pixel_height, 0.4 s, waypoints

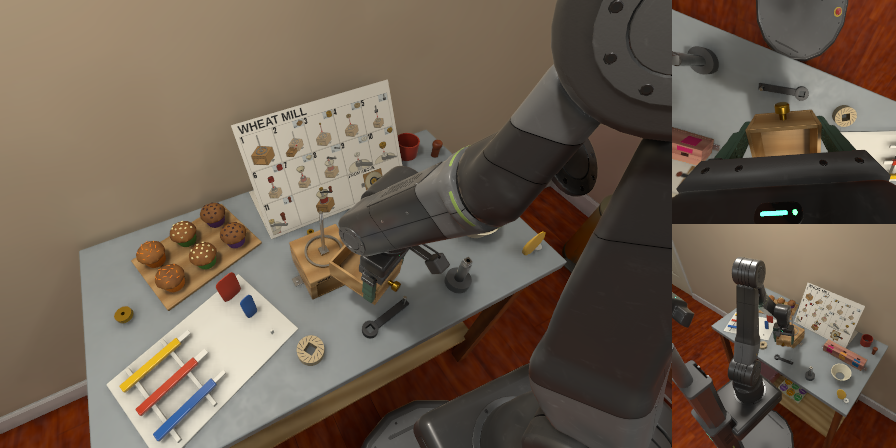R 84 600 340, 1 100 1, -62 1 -79, 90. Base. Camera 764, -1 79 62, 100 1 0

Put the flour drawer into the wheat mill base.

R361309099500549501490 B500500500
